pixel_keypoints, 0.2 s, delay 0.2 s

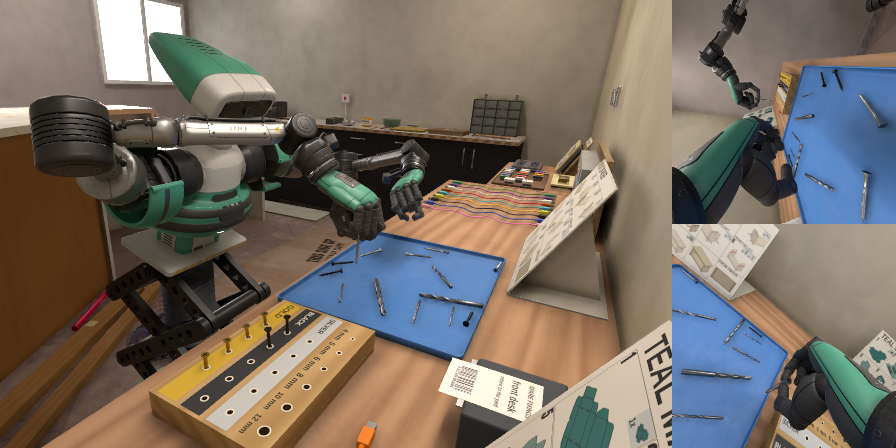R 43 34 744, 5 95 32, 92 9 -39, 0, tips 17 35 106, 19 52 108, 6 44 67, -10 41 60, -22 41 54. L 189 -6 1005, 28 92 -26, 69 -1 72, 12, tips 17 -28 106, 18 -66 108, 6 -44 74, -10 -41 66, -21 -39 59. Base. Camera 426, 4 -95 -32

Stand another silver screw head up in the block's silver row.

R486472359479581355487588340t500503499i501498498m500500500r500500500l501500500 L584444492590513535587516530t500500500i500501500m500500500r500500500l500500499 B500500500
